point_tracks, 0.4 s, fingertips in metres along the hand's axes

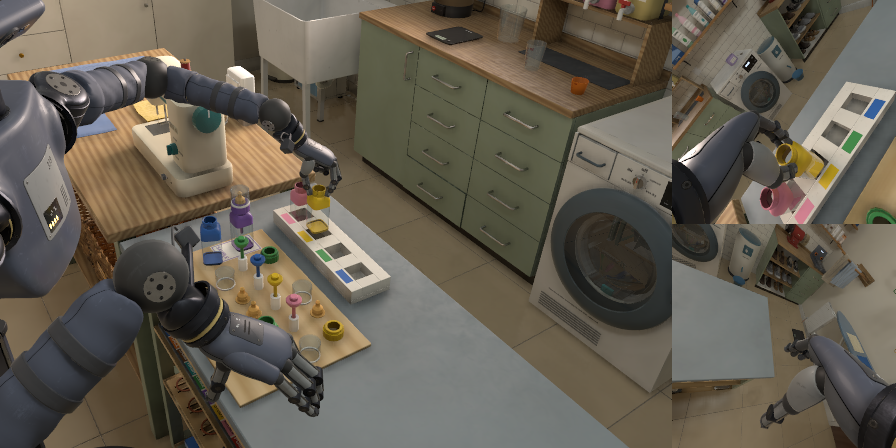R -88 203 768, -4 82 57, 100 0 7, 96, tips 15 -12 123, 21 106 124, 4 106 125, -13 107 122, -28 104 102. L -40 -83 1549, -4 82 58, -99 5 -14, 27, tips 15 -24 124, 24 -64 126, 6 -66 125, -10 -42 56, -22 -42 51. Base. Camera 987, 4 -82 -57
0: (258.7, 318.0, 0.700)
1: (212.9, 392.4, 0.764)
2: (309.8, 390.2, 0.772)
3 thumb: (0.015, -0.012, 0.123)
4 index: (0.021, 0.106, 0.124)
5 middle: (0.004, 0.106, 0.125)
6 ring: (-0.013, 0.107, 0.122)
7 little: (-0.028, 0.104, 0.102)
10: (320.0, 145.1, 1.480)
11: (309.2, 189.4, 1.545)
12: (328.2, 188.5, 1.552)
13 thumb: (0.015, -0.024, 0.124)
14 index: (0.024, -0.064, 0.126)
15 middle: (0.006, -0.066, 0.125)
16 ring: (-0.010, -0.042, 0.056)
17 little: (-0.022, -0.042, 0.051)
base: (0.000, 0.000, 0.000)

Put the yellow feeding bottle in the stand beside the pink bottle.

0: (258.6, 318.4, 0.699)
1: (212.9, 392.8, 0.764)
2: (309.9, 390.4, 0.772)
10: (320.3, 145.6, 1.480)
11: (313.1, 190.2, 1.545)
12: (326.0, 189.4, 1.550)
13 thumb: (0.016, -0.039, 0.120)
14 index: (0.023, -0.056, 0.124)
15 middle: (0.006, -0.058, 0.123)
16 ring: (-0.011, -0.042, 0.056)
17 little: (-0.021, -0.042, 0.051)
